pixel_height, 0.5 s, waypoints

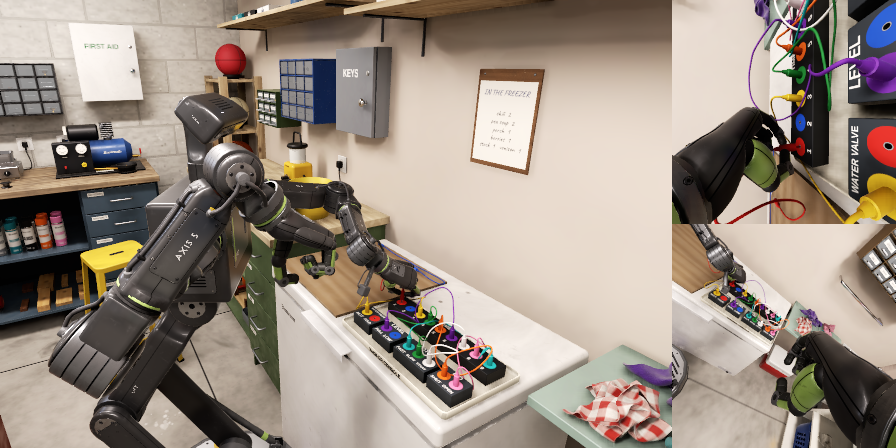R -46 321 604, 0 100 0, 87 0 49, 12, tips 17 28 106, 18 66 108, 7 43 74, -10 40 66, -21 39 60. L 195 617 1100, 15 82 56, -97 0 25, 1, tips 17 -35 106, 20 -57 108, 7 -45 63, -10 -42 56, -22 -42 51. Base. Camera 686, 0 34 94, 100 0 0

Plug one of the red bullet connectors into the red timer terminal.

R305283365500500500500t500500500m500500500r500501500l500500500 L401295064500500500499t502488494i501512493m500500500r500499500l500500500 B500500500
